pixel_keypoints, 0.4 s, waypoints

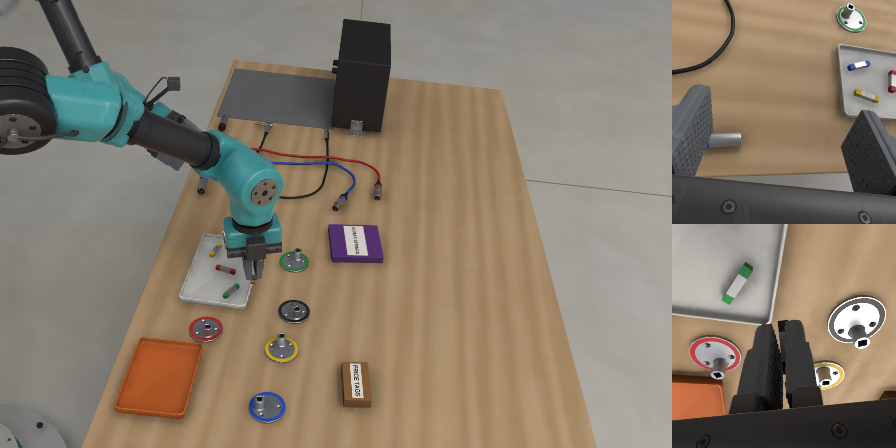R -150 79 1285, -7 79 61, 96 -11 24, 7. L -307 -156 1471, 79 57 22, -18 56 -81, 94. Camera 949, 9 -78 -62

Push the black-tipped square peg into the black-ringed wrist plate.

R437484531436580501447577500
